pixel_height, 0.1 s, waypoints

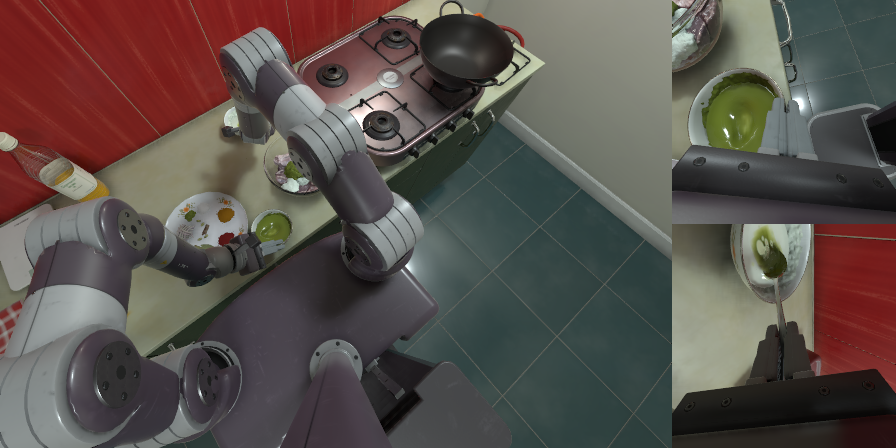R -233 695 637, -15 61 78, -41 -75 52, 9. L -160 737 222, 60 68 42, 33 27 -90, 4. Camera 791, 0 93 36, 100 0 0

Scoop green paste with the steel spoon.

R259107125500501500491 L277244054499500500501
